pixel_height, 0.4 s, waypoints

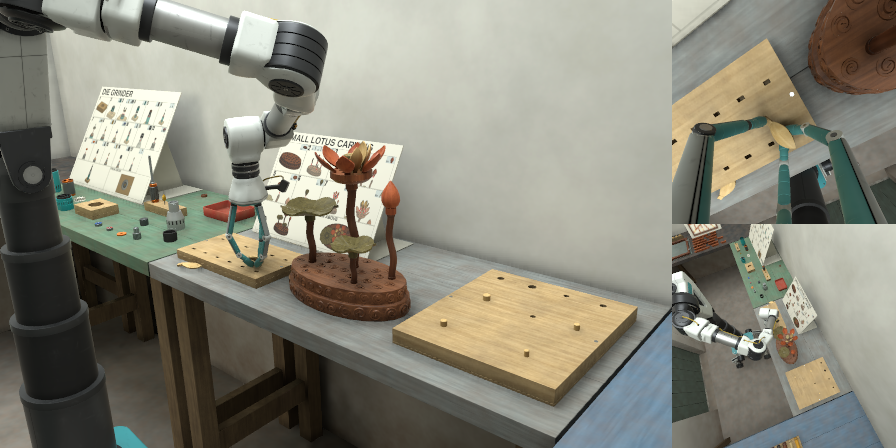R -205 502 1295, 1 100 3, -24 3 -97, 21, tips 0 -36 199, 6 3 200, -6 3 200. Base. Camera 543, -1 31 95, 100 4 0

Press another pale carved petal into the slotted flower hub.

R257241076500500500499t500500500i499500499m501500500
